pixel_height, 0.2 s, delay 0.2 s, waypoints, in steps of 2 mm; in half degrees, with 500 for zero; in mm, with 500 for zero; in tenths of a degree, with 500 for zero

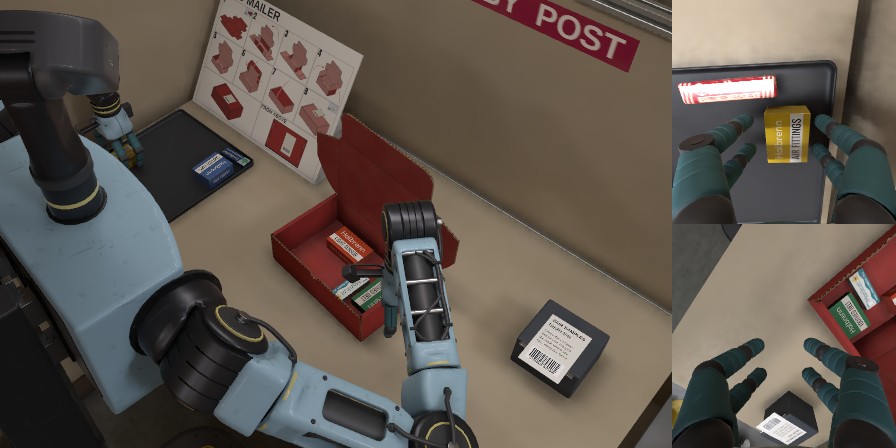R 99 953 632, 0 100 0, -2 0 100, 40, tips 18 -28 131, 19 28 131, -19 28 131, -19 -28 131. L -478 1090 1146, 0 100 0, -68 0 73, 63, tips 18 40 131, 19 -40 131, -19 -40 131, -19 40 131. Base. Camera 1919, 0 76 65, 100 0 0

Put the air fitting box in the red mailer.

R398315483500500500501t500499500i500500500m500500500r500500500 L121155415500500500477t500488500i500511500m500511500r500488500 B501500500
